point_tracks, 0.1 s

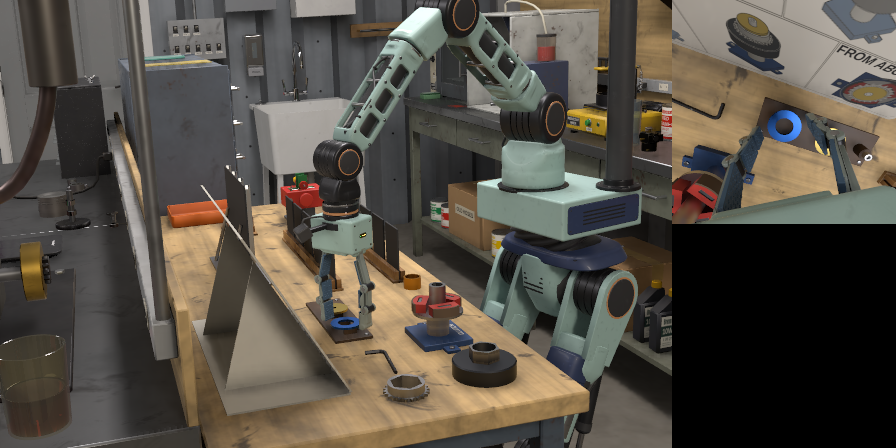R 17 161 1575, 5 97 24, -77 -12 63, 76. Base. Camera 1419, -5 -97 -24
0: (341.4, 248.3, 1.546)
1: (365.6, 317.3, 1.545)
2: (324.5, 307.6, 1.605)
base: (0.000, 0.000, 0.000)

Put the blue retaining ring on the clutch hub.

0: (341.4, 248.2, 1.546)
1: (358.7, 315.6, 1.555)
2: (330.9, 309.1, 1.596)
